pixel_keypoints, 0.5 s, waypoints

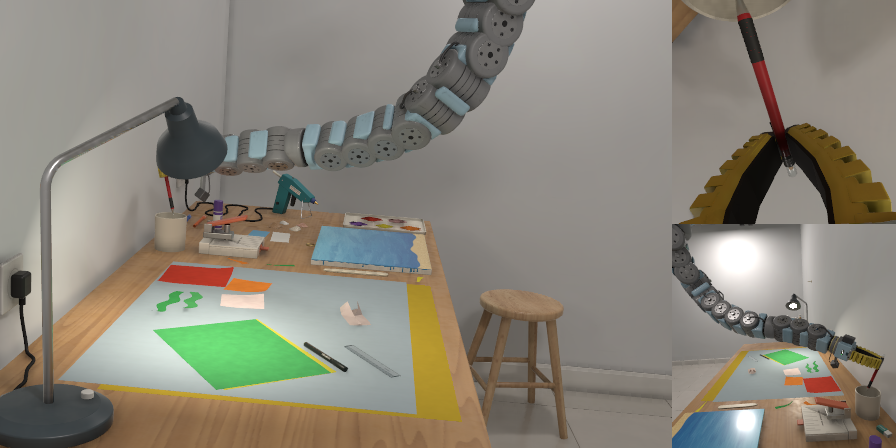R -429 -133 2225, -80 13 58, -57 13 -81, 7. Base. Camera 555, 8 -98 -21

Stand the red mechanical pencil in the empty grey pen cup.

R364444503336453505326456502 B500500500
